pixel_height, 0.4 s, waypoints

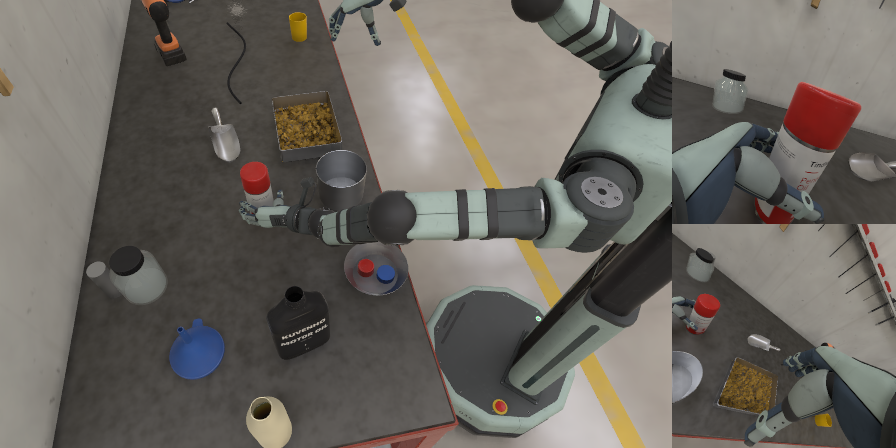R 38 527 884, 1 100 0, -97 1 26, 81, tips 13 -10 103, 17 87 105, 3 89 105, -10 90 102. L -191 832 681, -39 36 85, 91 0 42, 81, tips 13 11 103, 18 -88 105, 3 -89 105, -11 -90 102. Camera 910, -1 81 59, 100 1 0

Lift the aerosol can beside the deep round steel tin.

R354037383t500500500i500501500m500500500r500501500 L259197078500500500499t500500500i500498500m500500500r500500500
